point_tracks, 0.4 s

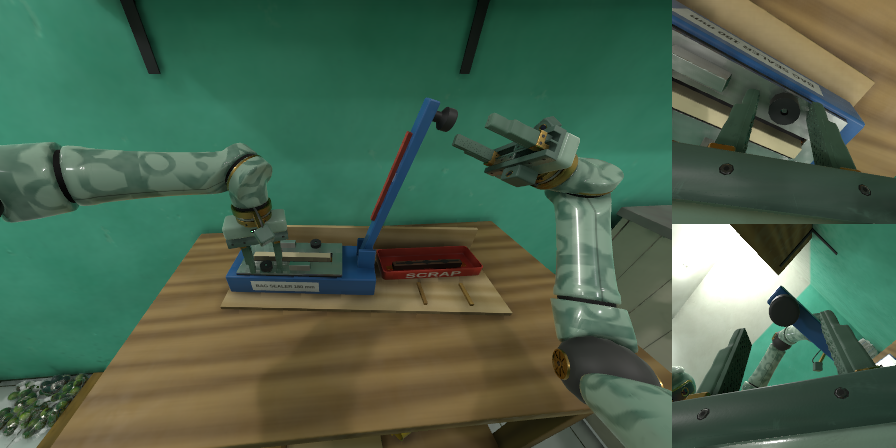R 225 -145 359, -92 -36 -12, -12 -1 99, 65. L -152 88 488, 0 83 56, -96 15 -22, 45. Base. Head 1 34. Camera 434, 0 -83 -56
0: (536.9, 162.3, 0.373)
1: (497.9, 120.9, 0.317)
2: (457.8, 142.1, 0.401)
10: (253.8, 216.6, 0.421)
11: (249.4, 266.1, 0.480)
12: (280.2, 260.4, 0.495)
base: (0.000, 0.000, 0.000)
head: (0.020, 0.595)

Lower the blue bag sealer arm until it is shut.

0: (536.7, 162.4, 0.373)
1: (497.7, 121.2, 0.317)
2: (457.7, 142.2, 0.401)
10: (244.2, 203.7, 0.401)
11: (242.5, 256.5, 0.463)
12: (274.5, 250.4, 0.476)
